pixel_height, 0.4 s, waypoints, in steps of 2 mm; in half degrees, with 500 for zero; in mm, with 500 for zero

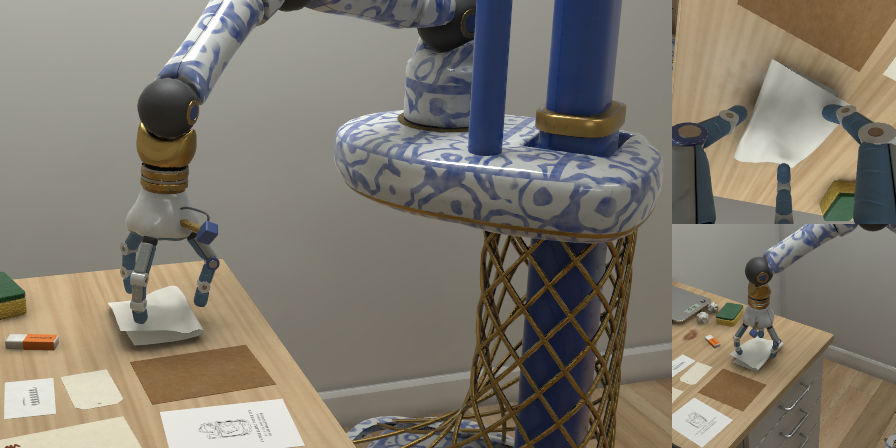R -220 563 1351, -8 100 -2, -96 -8 -28, 96, tips 0 -55 147, 49 28 147, -49 28 147. Camera 1362, 1 32 95, 100 -2 0

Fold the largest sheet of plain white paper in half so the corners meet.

R159286409500498501489t500503500i493497500m507497500
